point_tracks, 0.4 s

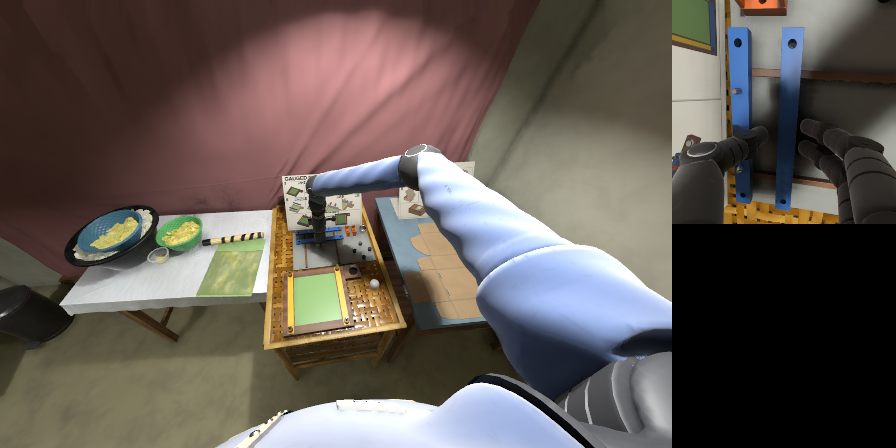R -85 70 1178, -2 61 80, 14 79 -60, 40, tips 0 -32 177, 15 30 178, -15 30 178. Base. Camera 935, 0 -70 -72
0: (317.9, 222.4, 1.083)
1: (318.3, 231.7, 1.196)
2: (319.4, 241.1, 1.160)
3: (0.000, -0.032, 0.177)
4: (0.015, 0.030, 0.178)
5: (-0.015, 0.030, 0.178)
base: (0.000, 0.000, 0.000)

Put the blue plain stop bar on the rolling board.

0: (317.5, 221.4, 1.097)
1: (318.2, 232.9, 1.204)
2: (319.3, 241.5, 1.164)
5: (-0.015, 0.031, 0.178)
